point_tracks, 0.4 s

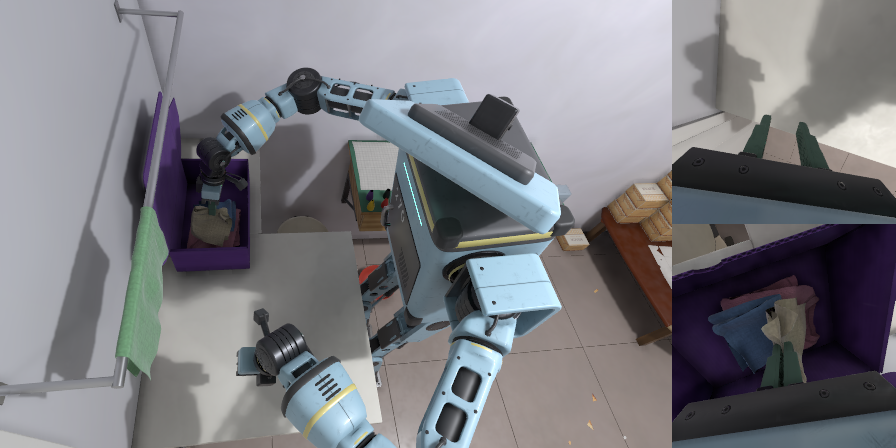R -375 -42 1213, -23 70 68, 7 71 -70, 2. L -179 323 883, -39 47 79, 92 11 38, 36. Base. Camera 1139, 13 -55 -82
0: (212.2, 178.6, 1.132)
1: (212.1, 206.7, 1.221)
2: (211.0, 211.7, 1.205)
10: (268.2, 357.9, 0.788)
11: (266.7, 368.8, 0.894)
12: (241.4, 369.4, 0.872)
base: (0.000, 0.000, 0.000)

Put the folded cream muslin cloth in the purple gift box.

0: (213.7, 175.0, 1.158)
1: (213.3, 204.8, 1.241)
2: (212.3, 208.9, 1.227)
10: (268.2, 357.8, 0.788)
11: (266.8, 368.7, 0.894)
12: (241.5, 369.4, 0.872)
